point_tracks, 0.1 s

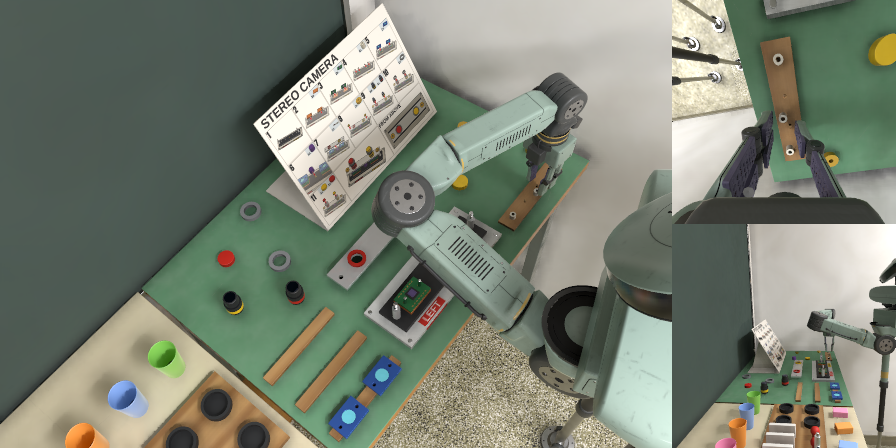R 432 -96 1344, 12 53 84, -63 -61 47, 28. Base. Camera 2007, -11 -53 -84
0: (548.0, 141.8, 1.244)
1: (547.5, 184.4, 1.333)
2: (529.7, 171.4, 1.356)
base: (0.000, 0.000, 0.000)

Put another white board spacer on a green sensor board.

0: (547.6, 143.4, 1.248)
1: (547.1, 185.8, 1.337)
2: (529.4, 172.8, 1.360)
